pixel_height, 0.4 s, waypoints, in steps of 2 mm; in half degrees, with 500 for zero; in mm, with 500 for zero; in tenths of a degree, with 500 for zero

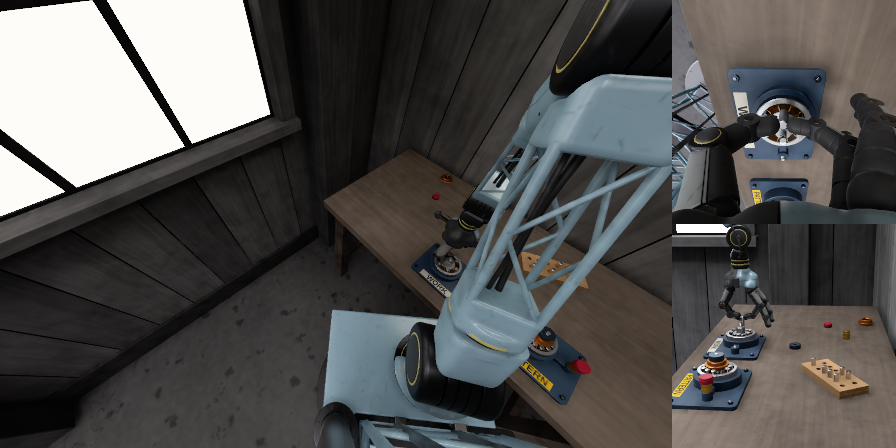R 408 740 406, 0 100 0, 80 0 60, 7, tips 0 -17 157, 30 95 176, 0 13 160, -30 94 177. Base. Camera 1689, 0 81 58, 100 0 0

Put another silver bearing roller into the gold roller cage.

R444250474500500500493t500506497i500500500m500491494r500500500 B500500500
